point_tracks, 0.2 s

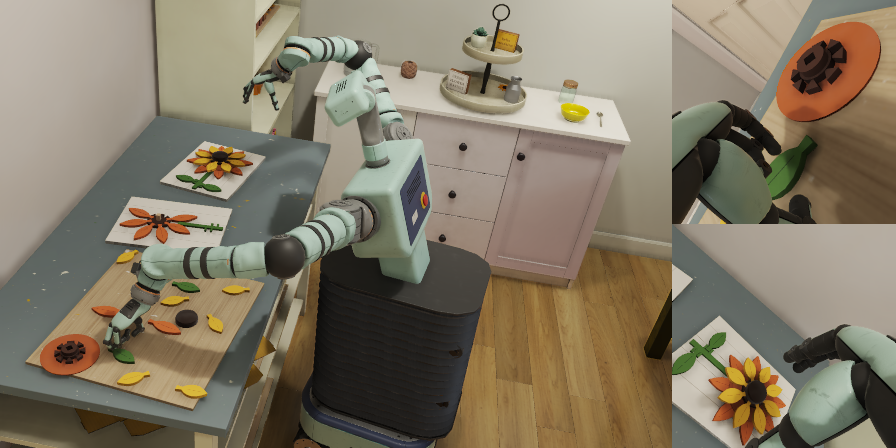R -220 -353 2051, -10 83 56, -94 -26 23, 81, tips 13 -10 103, 18 89 104, 3 90 105. L -474 268 1573, -11 82 55, 58 -40 71, 26, tips 13 -13 91, 13 -65 92, 5 -37 62. Base. Camera 1173, 10 -82 -56
0: (261.7, 63.8, 1.984)
1: (275.8, 106.5, 2.040)
2: (244.6, 98.9, 2.063)
3: (0.013, -0.010, 0.103)
4: (0.018, 0.089, 0.104)
5: (0.003, 0.090, 0.105)
10: (121.1, 301.2, 1.506)
11: (132.2, 336.6, 1.589)
12: (116.2, 347.2, 1.557)
13: (0.013, -0.013, 0.091)
14: (0.013, -0.065, 0.092)
15: (0.005, -0.037, 0.062)
base: (0.000, 0.000, 0.000)

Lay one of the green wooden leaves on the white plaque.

0: (261.7, 63.8, 1.985)
1: (275.9, 106.5, 2.040)
2: (244.6, 98.9, 2.063)
10: (120.3, 308.9, 1.491)
11: (130.8, 344.3, 1.574)
12: (115.7, 355.6, 1.540)
base: (0.000, 0.000, 0.001)
